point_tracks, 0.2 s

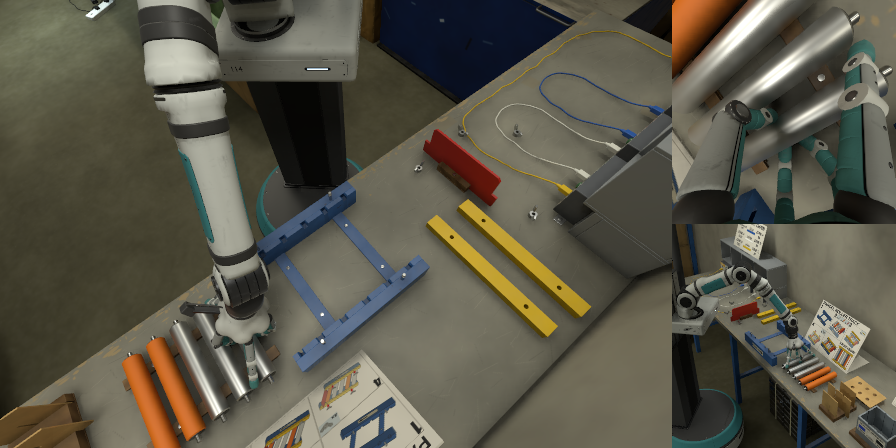R -199 236 674, -21 60 77, 77 -39 51, 36, tips 0 -26 146, 100 -33 140, 14 22 146, -14 22 146, -100 -33 140. Camera 721, -7 -44 -90
0: (242.3, 310.2, 0.582)
1: (231.5, 338.9, 0.660)
2: (255.3, 324.4, 0.689)
3: (0.000, -0.026, 0.146)
4: (0.100, -0.033, 0.140)
5: (0.014, 0.022, 0.146)
6: (-0.014, 0.022, 0.146)
7: (-0.100, -0.033, 0.140)

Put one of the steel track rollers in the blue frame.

0: (237.7, 307.5, 0.558)
1: (230.4, 335.7, 0.639)
2: (248.7, 324.6, 0.661)
3: (0.000, -0.008, 0.137)
5: (0.008, 0.008, 0.139)
6: (-0.007, 0.008, 0.139)
